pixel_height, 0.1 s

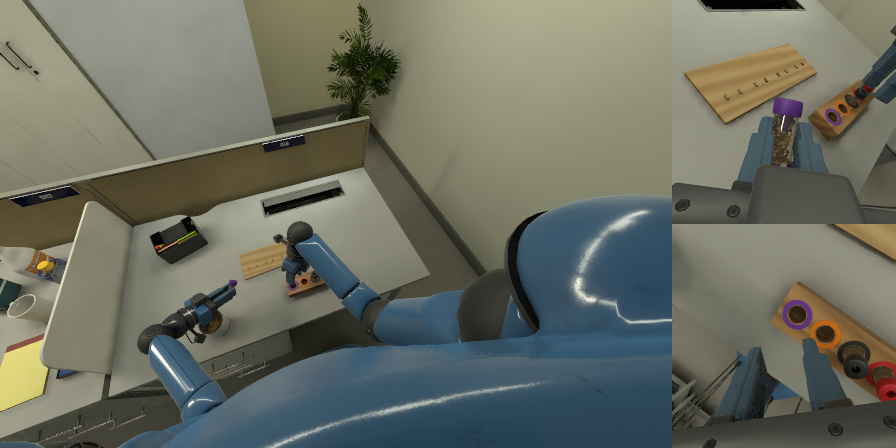R -149 787 313, -20 96 -20, 44 27 86, 36. L -365 784 259, 53 43 73, 85 -26 -47, 22. Base. Camera 923, 0 83 56, 100 0 0

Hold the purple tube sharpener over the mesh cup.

R276280150492494509500 L215304136531496511492 B500500500
